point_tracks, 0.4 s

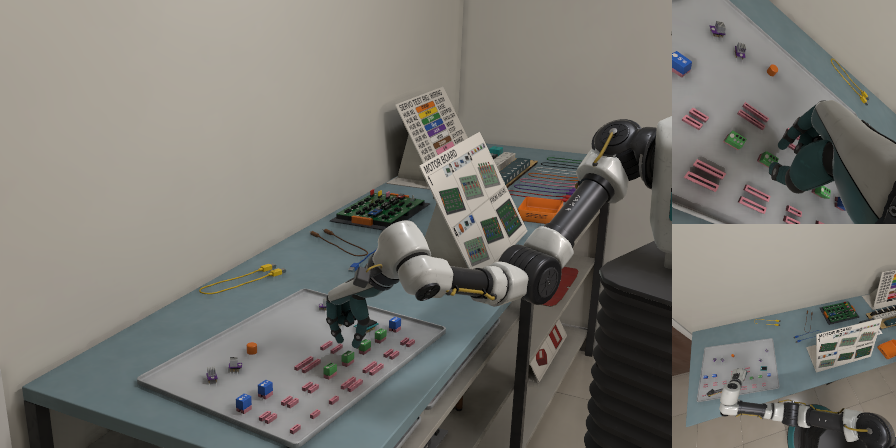R 21 209 1484, 1 95 32, -82 -18 54, 9, tips 15 29 124, 15 64 126, 6 44 74, -10 40 66, -22 39 59. Base. Camera 722, 0 -95 -31
0: (346.5, 276.5, 1.446)
1: (353.4, 339.6, 1.476)
2: (340.0, 335.5, 1.492)
3: (0.015, 0.029, 0.124)
4: (0.015, 0.064, 0.126)
5: (0.006, 0.044, 0.074)
6: (-0.010, 0.040, 0.066)
7: (-0.022, 0.039, 0.059)
base: (0.000, 0.000, 0.000)

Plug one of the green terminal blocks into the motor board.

0: (347.3, 283.9, 1.452)
1: (353.9, 346.5, 1.482)
2: (340.5, 342.2, 1.499)
3: (0.015, 0.030, 0.125)
7: (-0.021, 0.039, 0.059)
